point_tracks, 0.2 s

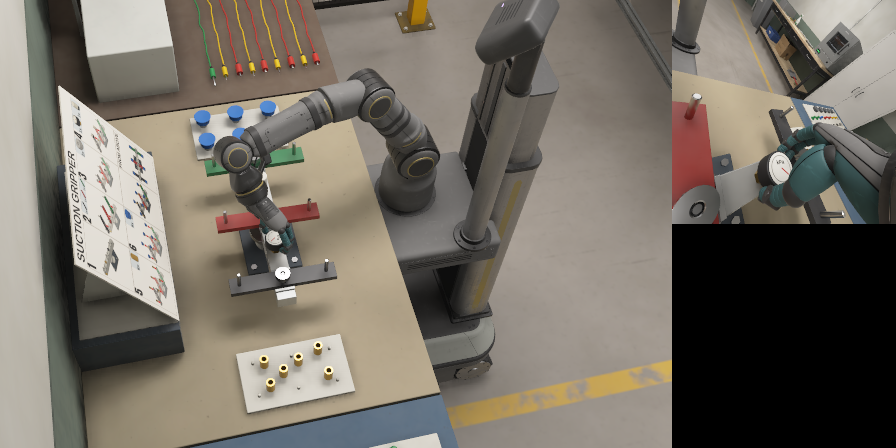R -126 29 1846, -6 57 82, 71 60 -37, 46, tips 13 10 105, 20 69 106, 6 69 105. Base. Camera 2491, 5 -57 -82
0: (274.2, 203.1, 1.747)
1: (263.2, 227.7, 1.858)
2: (285.0, 247.0, 1.834)
3: (0.013, 0.010, 0.105)
4: (0.020, 0.069, 0.106)
5: (0.006, 0.069, 0.105)
base: (0.000, 0.000, 0.000)

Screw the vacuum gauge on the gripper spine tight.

0: (273.2, 203.3, 1.749)
1: (260.6, 233.3, 1.852)
2: (286.9, 240.9, 1.844)
3: (0.012, 0.014, 0.105)
4: (0.020, 0.064, 0.106)
5: (0.006, 0.064, 0.105)
